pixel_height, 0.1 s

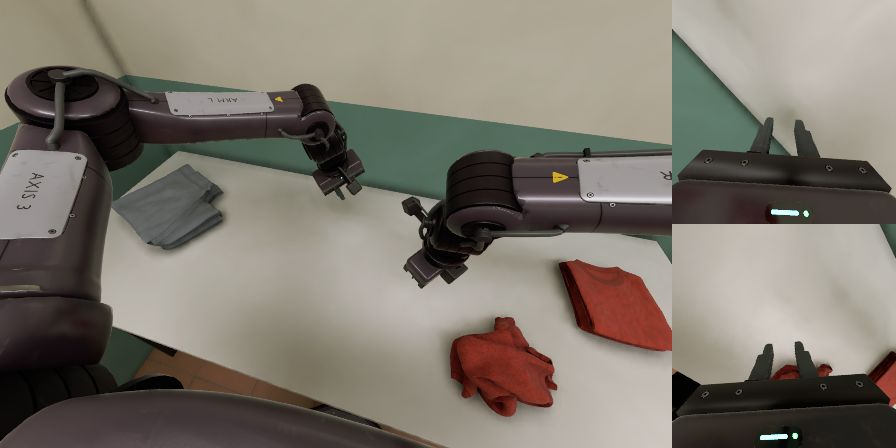R 185 459 268, 11 97 24, 82 -22 53, 30. L 31 458 515, 27 90 33, -86 38 -34, 30. Base. Head 14 49. Camera 645, 0 75 66, 100 0 0

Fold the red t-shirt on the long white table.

R426272187500500500500 L347190188500500500500 B488451469
